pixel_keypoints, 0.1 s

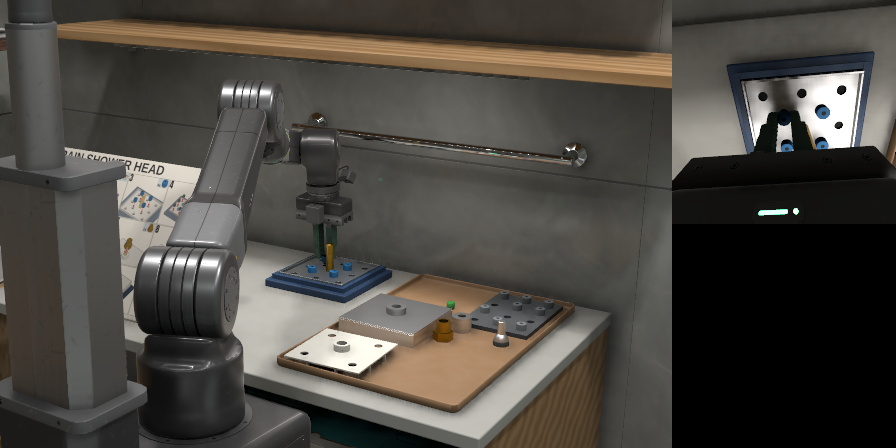R -21 60 2089, 3 95 32, 85 15 -51, 16. Base. Camera 677, 1 -96 -27

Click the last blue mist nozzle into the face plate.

R487463501485543499493547502 B500500500
